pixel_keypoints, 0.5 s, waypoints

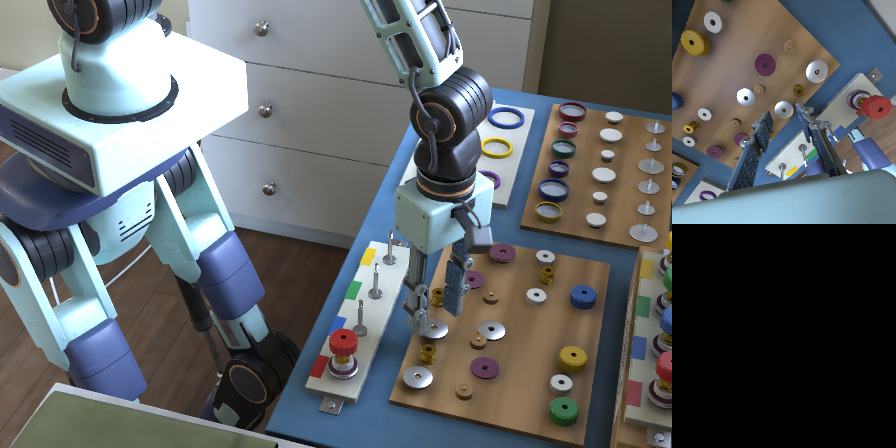R 119 99 1194, 1 78 62, -80 38 -46, 43. Base. Camera 873, 0 -78 -62

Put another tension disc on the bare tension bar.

R603522509616620509577652509 B500500500
